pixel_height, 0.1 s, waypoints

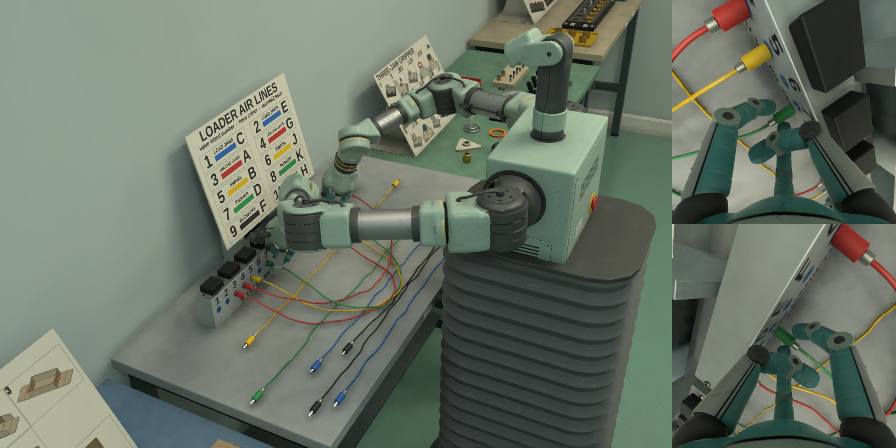R -78 1104 1807, -33 93 16, 84 36 -41, 29, tips 0 29 102, 17 10 147, -17 9 147. L -213 1106 1563, -34 93 16, -83 -38 40, 29, tips 0 -28 103, 17 -9 146, -17 -10 146. Base. Camera 1160, -3 54 84, 100 5 0

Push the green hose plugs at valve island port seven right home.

R331209053501505499499t500499499i500500500m500500500 L277262053500506498499t500500499i500500500m500500500 B500500500
